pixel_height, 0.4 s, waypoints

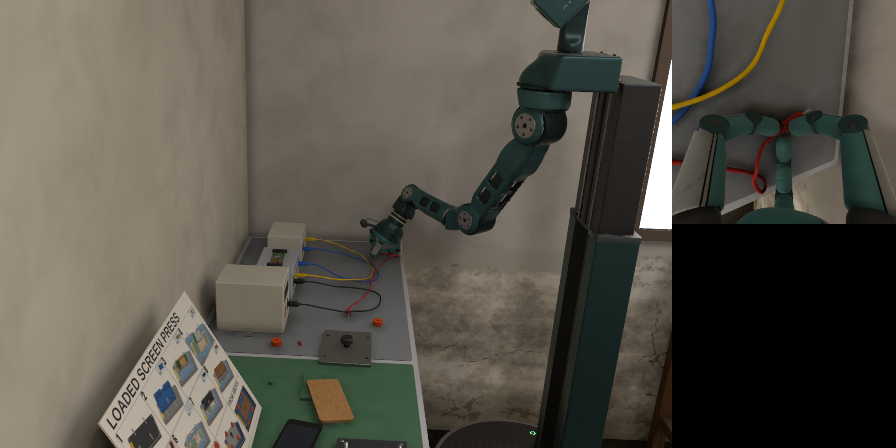R 157 785 2002, -30 83 47, 50 -28 82, 14, tips 0 -15 137, 13 8 137, -14 8 136. Base. Camera 791, 1 33 95, 100 -3 0

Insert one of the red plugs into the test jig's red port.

R375252004500500500489t500507500i498499499m506497500
